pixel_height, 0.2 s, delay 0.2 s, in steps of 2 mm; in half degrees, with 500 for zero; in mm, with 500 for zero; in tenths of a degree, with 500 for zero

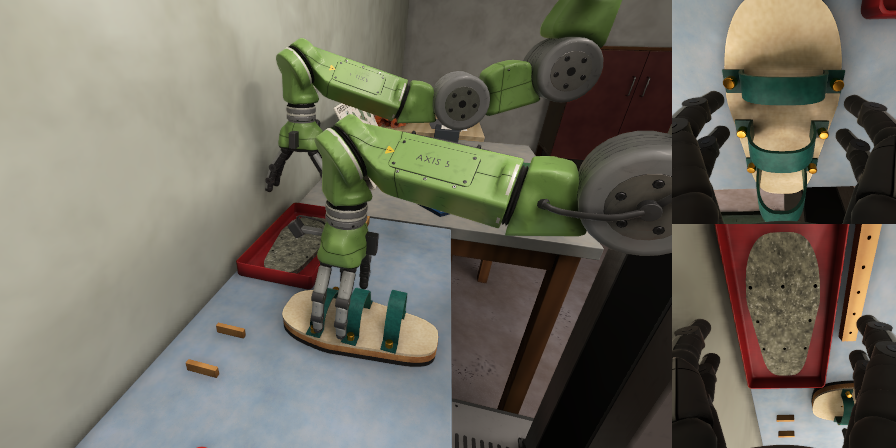R -68 303 749, 0 100 0, 96 0 -29, 126, tips 18 -74 147, 18 74 147, -18 74 147, -18 -74 147. L 19 386 463, 0 100 0, 34 0 94, 108, tips 18 62 147, 18 -62 147, -18 -63 147, -18 62 147. Base. Camera 1224, 1 47 89, 100 -2 0

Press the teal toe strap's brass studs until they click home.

R302187460t500500500i500500500m500499500r500501500 L335298419500500500482t500490500i500510500m500510500r500491500 B500500500
